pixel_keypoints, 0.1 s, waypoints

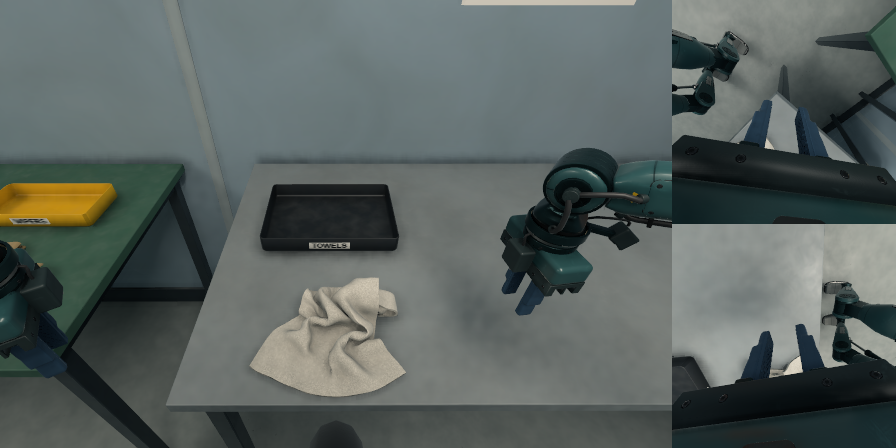R 279 112 508, 1 77 63, 13 63 -77, 30. L -340 154 397, 0 77 64, -51 -55 67, 30. Base. Head 0 40. Camera 1384, 0 -77 -64

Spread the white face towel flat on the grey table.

R705523503665588509685634495 L163594514227660520225720504 B500500500 E500502
